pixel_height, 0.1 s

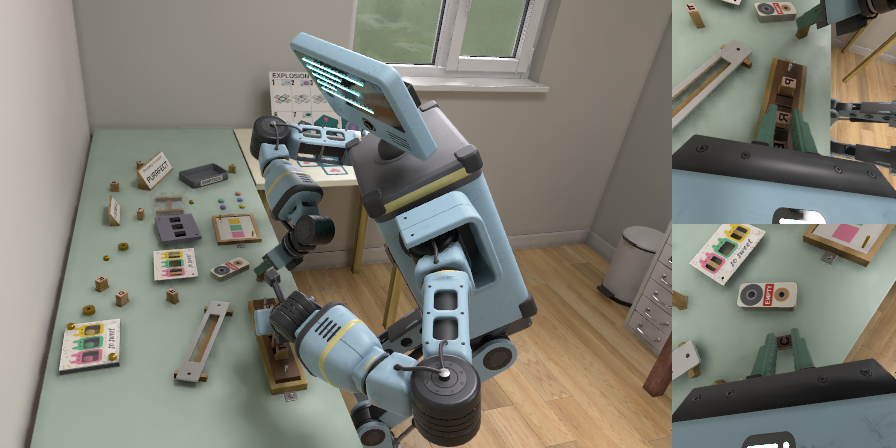R -112 766 1124, -59 75 30, 45 0 89, 21. L -59 745 893, -22 66 72, 95 -1 30, 21. Base. Camera 803, 5 48 87, 100 -10 0

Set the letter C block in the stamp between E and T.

R262266037500500500494 L274321058502500502494 B500500500
